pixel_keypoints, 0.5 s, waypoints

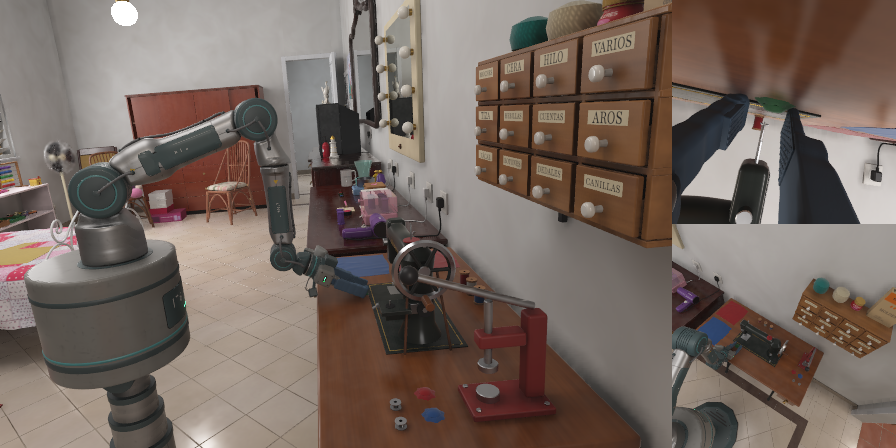R 77 178 1304, 91 37 20, -9 -30 95, 37. Camera 1278, -8 -97 -25

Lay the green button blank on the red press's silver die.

R488569500527594508525586493
